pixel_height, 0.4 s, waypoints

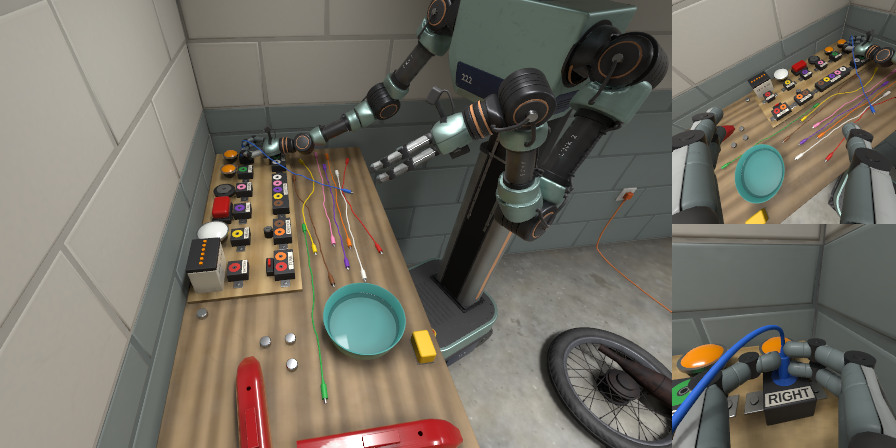R -335 647 1111, -99 12 2, 2 -3 100, 3, tips 0 -11 129, 12 8 129, -12 10 131. L 117 345 562, -76 61 21, 42 22 88, 126, tips 0 75 145, 12 -74 147, -12 -74 147. Base. Camera 710, 2 67 74, 100 -2 0

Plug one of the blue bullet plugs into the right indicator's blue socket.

R240148063500500502497t500520484i500484490m500481487 L390159365500500500500 B500500500
